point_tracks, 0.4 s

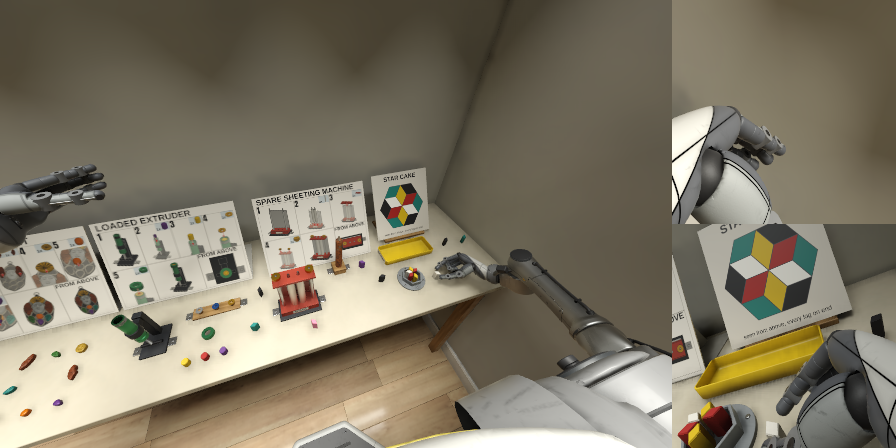R 391 177 833, -83 43 34, -4 -67 74, 12, tips 15 31 135, 17 70 136, 7 47 79, -11 44 71. L -440 -75 401, 72 -46 52, 69 39 -61, 104, tips 9 10 133, 25 -112 135, 7 -113 135, -11 -113 131. Base. Camera 730, 0 -74 -67
0: (473.8, 258.2, 0.792)
1: (441.8, 274.1, 0.821)
2: (438.4, 267.0, 0.845)
3: (0.015, 0.031, 0.135)
4: (0.017, 0.070, 0.136)
5: (0.007, 0.047, 0.079)
6: (-0.011, 0.044, 0.071)
10: (-12.7, 209.5, 0.339)
11: (90.1, 191.5, 0.363)
12: (89.1, 172.3, 0.439)
13: (0.009, 0.010, 0.133)
14: (0.025, -0.112, 0.135)
15: (0.007, -0.113, 0.135)
16: (-0.011, -0.113, 0.131)
base: (0.000, 0.000, 0.000)

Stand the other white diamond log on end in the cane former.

0: (472.4, 253.3, 0.770)
1: (442.3, 272.8, 0.815)
2: (439.1, 265.7, 0.839)
4: (0.016, 0.070, 0.136)
5: (0.007, 0.047, 0.080)
10: (-13.0, 209.7, 0.339)
11: (89.9, 191.6, 0.363)
12: (88.9, 172.3, 0.439)
